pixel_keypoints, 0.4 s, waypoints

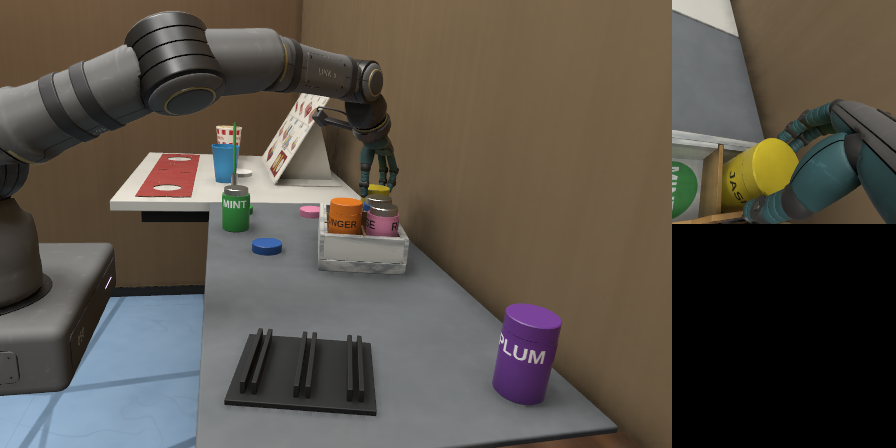R 72 -66 894, -7 95 29, 58 -20 79, 59, tips 13 4 105, 18 75 105, 3 75 106. Base. Camera 293, 7 -95 -29

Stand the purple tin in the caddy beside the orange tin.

R554303445534412442558405451t500497500i500503500m500503500 B500500500
